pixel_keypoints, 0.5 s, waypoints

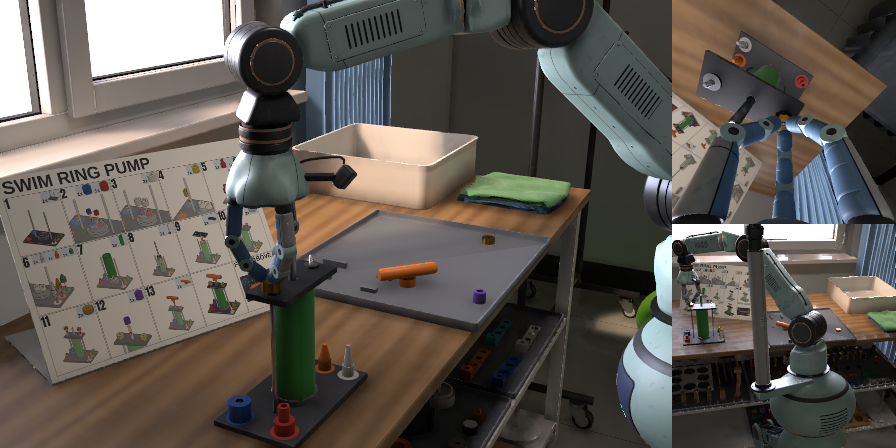R -79 54 945, 1 94 34, -48 30 -82, 7, tips 0 -12 146, 10 6 146, -9 6 146. Base. Camera 565, 0 -95 -32

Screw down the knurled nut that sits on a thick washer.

R430430501447572489421572514t500500500i502504502m495500502 B500500500
